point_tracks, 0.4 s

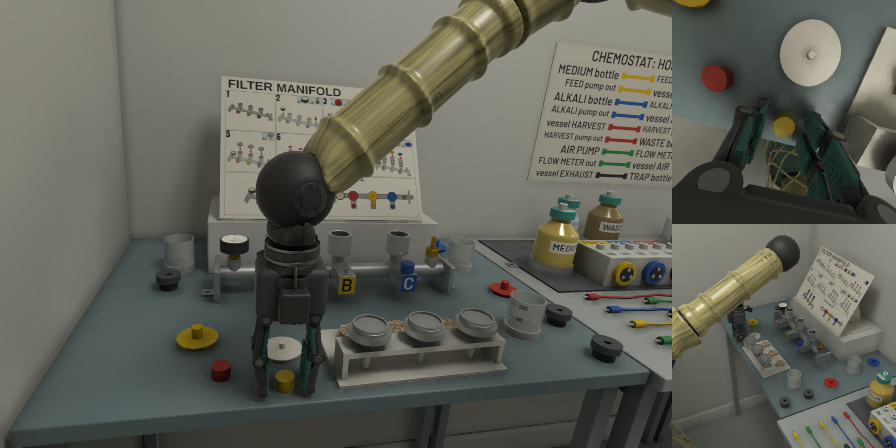R -63 184 536, -8 95 29, 97 1 23, 43. Camera 362, 8 -95 -29
0: (289.5, 282.3, 0.501)
1: (259.0, 371.2, 0.529)
2: (309.5, 368.1, 0.543)

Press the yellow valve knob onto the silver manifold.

0: (289.7, 281.7, 0.501)
1: (271.5, 369.8, 0.532)
2: (297.6, 368.2, 0.540)
